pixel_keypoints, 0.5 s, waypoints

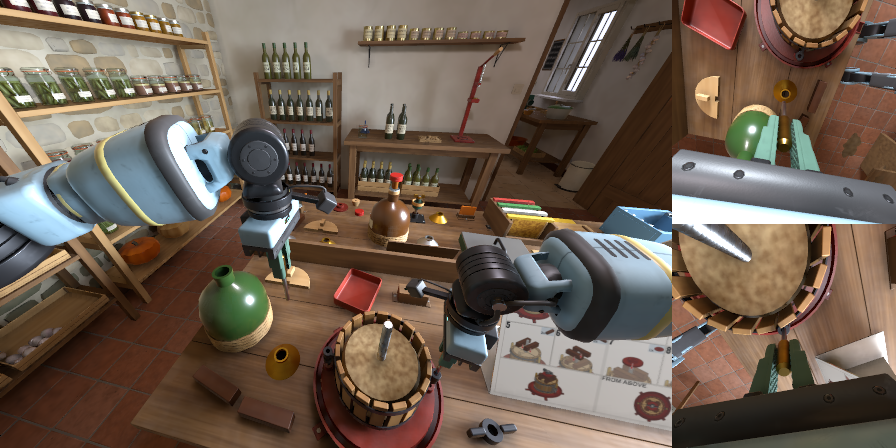R 207 246 422, 0 82 57, 38 -52 76, 15. L -98 78 405, 0 82 57, -19 56 -81, 15. Base. Camera 634, 0 -83 -57

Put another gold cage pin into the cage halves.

R626644519606706531606690503 L434478499443568516447557485 B500500500
